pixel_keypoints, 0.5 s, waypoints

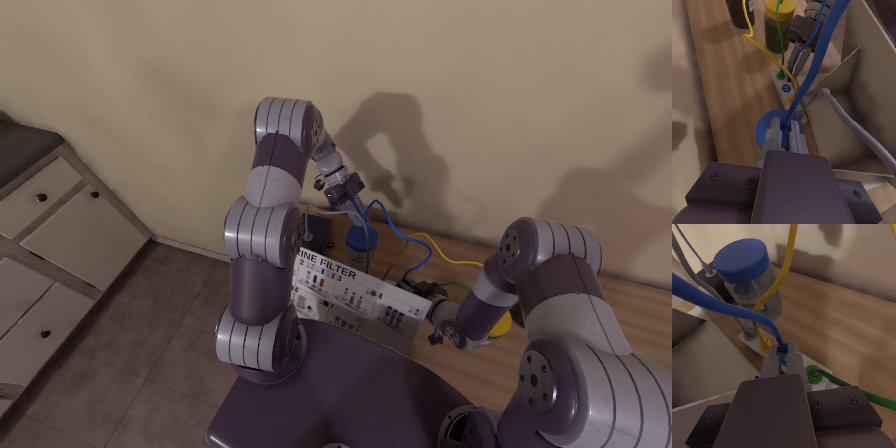R 192 170 770, -34 -22 91, 91 -34 25, 12. L 70 -12 759, 49 82 29, -72 57 -40, 12. Base. Camera 828, 0 -58 -81

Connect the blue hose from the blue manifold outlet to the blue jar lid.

R592624533562595530568591526 L503449534521506535526499528 B500500500
